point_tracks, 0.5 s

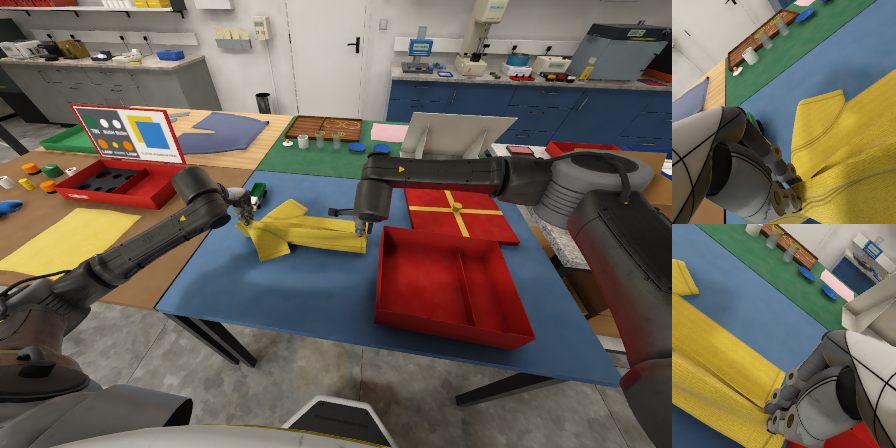R 77 19 696, 0 70 72, 14 -71 69, 0, tips 17 40 135, 26 52 135, 8 55 136, -11 51 132. L -289 -17 734, 0 69 72, -14 71 -69, 0, tips 16 -38 135, 26 -54 136, 5 -54 136, -11 -52 132. Base. Head 9 46. Camera 627, 0 -69 -72
0: (363.0, 199.4, 0.611)
1: (359.4, 231.6, 0.690)
2: (359.8, 226.9, 0.703)
3: (0.017, 0.040, 0.135)
4: (0.026, 0.052, 0.135)
5: (0.008, 0.055, 0.136)
6: (-0.011, 0.051, 0.132)
10: (235.0, 188.2, 0.648)
11: (245.6, 219.9, 0.727)
12: (248.1, 215.6, 0.741)
13: (0.016, -0.038, 0.135)
14: (0.026, -0.054, 0.136)
15: (0.005, -0.054, 0.136)
16: (-0.011, -0.052, 0.132)
base: (0.000, 0.000, 0.000)
head: (0.149, 0.799)

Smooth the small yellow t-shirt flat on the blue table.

0: (364.8, 183.9, 0.615)
1: (361.1, 217.6, 0.694)
2: (361.5, 213.3, 0.708)
3: (0.020, 0.073, 0.120)
4: (0.020, 0.036, 0.127)
5: (0.006, 0.044, 0.130)
6: (-0.011, 0.052, 0.132)
10: (237.0, 173.4, 0.652)
11: (247.3, 206.5, 0.731)
12: (249.7, 202.5, 0.745)
13: (0.020, -0.073, 0.120)
14: (0.020, -0.037, 0.128)
15: (0.006, -0.044, 0.130)
head: (0.148, 0.799)
